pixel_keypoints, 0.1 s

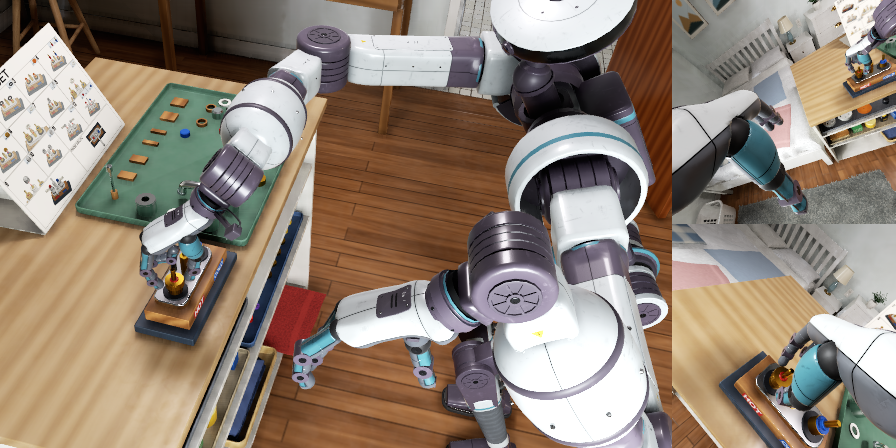R -302 98 1300, -6 72 69, -99 4 -14, 19, tips 14 31 153, 30 87 155, 9 55 87. L 38 176 837, -7 72 69, 100 9 0, 119, tips 21 14 152, 30 -130 154, 6 -130 154. Camera 1927, 6 -73 -68

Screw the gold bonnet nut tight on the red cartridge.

R332508500345576499332577501t485511500i514490500m500500500 L542621500588725500474709500
